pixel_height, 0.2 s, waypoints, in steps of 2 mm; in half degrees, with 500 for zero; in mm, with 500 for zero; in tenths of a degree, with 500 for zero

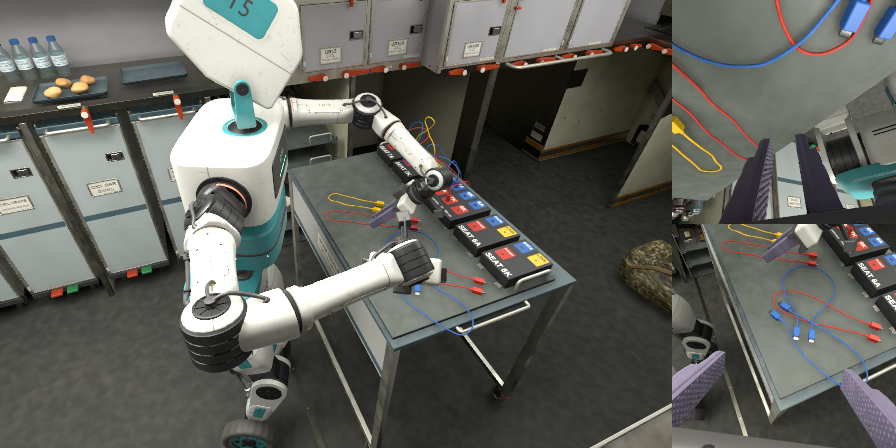R 145 660 614, 9 78 62, 99 0 -14, 128. L 134 820 995, -60 77 24, -37 0 -93, 26. Base. Camera 1728, 1 64 77, 100 -1 0

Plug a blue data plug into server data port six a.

R398274534 L374219454500500500500 B500500437
